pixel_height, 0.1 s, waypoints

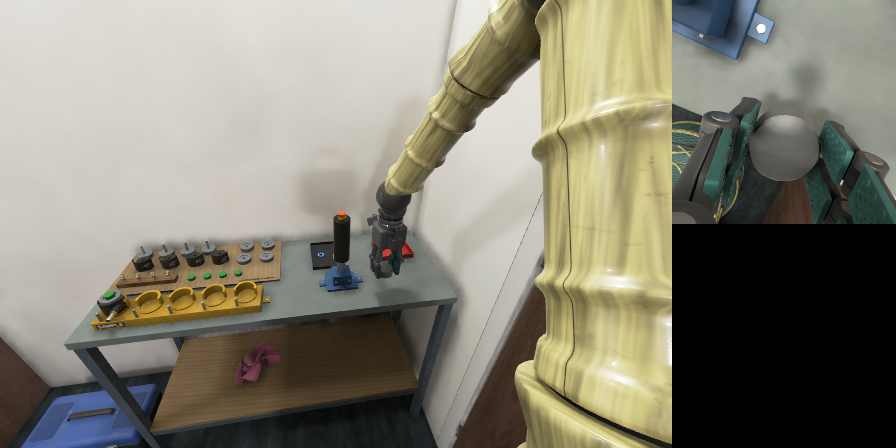R 145 511 615, 0 100 0, 96 0 28, 46. Head -25 31. Camera 618, 0 51 86, 100 0 0

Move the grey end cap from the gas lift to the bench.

R385272080501500500491 E501500
